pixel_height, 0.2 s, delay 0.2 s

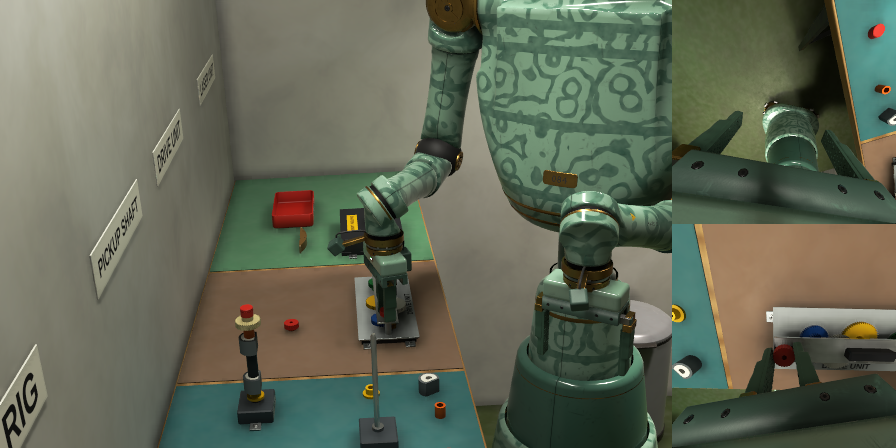R 50 746 1413, 0 100 0, -26 0 97, 27. L 322 683 1123, 0 100 0, -82 0 57, 110. Base. Camera 808, -2 38 93, 100 6 0

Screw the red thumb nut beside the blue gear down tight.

R387309062500585499473 L581354125 B500500500
